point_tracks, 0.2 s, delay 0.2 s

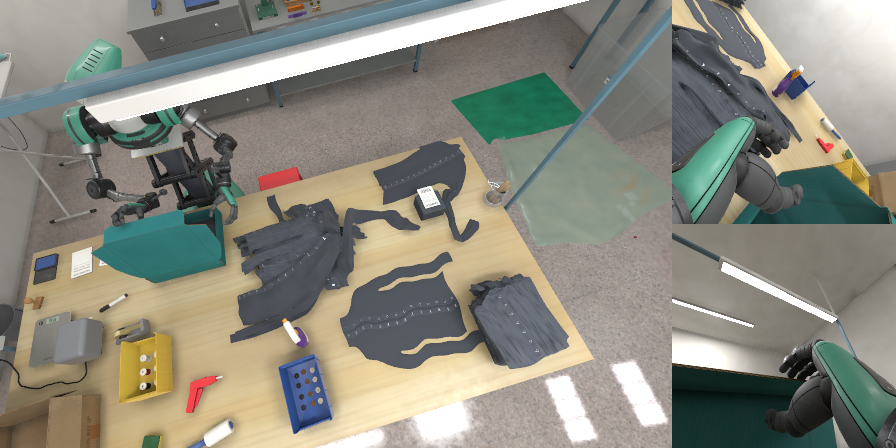R -845 2 1286, 29 81 -51, -47 -35 -81, 52, tips 15 13 124, 21 80 125, 4 80 125, -12 83 121, -27 83 109. L -498 -24 1332, -49 87 -6, -87 -49 -2, 52, tips 15 -14 124, 21 -80 125, 4 -80 125, -12 -82 121, -27 -82 110. Base. Camera 1450, -8 -44 -90
0: (130.8, 201.0, 1.348)
1: (138.0, 226.5, 1.315)
2: (120.4, 220.4, 1.257)
3: (0.015, 0.013, 0.124)
4: (0.021, 0.080, 0.125)
5: (0.004, 0.080, 0.125)
6: (-0.012, 0.083, 0.121)
7: (-0.027, 0.083, 0.109)
10: (232.4, 193.0, 1.339)
11: (210.5, 213.1, 1.331)
12: (225.3, 221.4, 1.332)
13: (0.015, -0.014, 0.124)
14: (0.021, -0.080, 0.125)
15: (0.004, -0.080, 0.125)
16: (-0.012, -0.082, 0.121)
17: (-0.027, -0.082, 0.110)
base: (0.000, 0.000, 0.000)

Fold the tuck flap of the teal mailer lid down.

0: (119.1, 200.4, 1.333)
1: (131.0, 225.1, 1.311)
2: (110.5, 223.4, 1.256)
6: (-0.013, 0.079, 0.121)
10: (232.3, 193.1, 1.339)
11: (210.5, 213.2, 1.331)
12: (225.3, 221.6, 1.332)
13: (0.015, -0.013, 0.124)
15: (0.004, -0.081, 0.125)
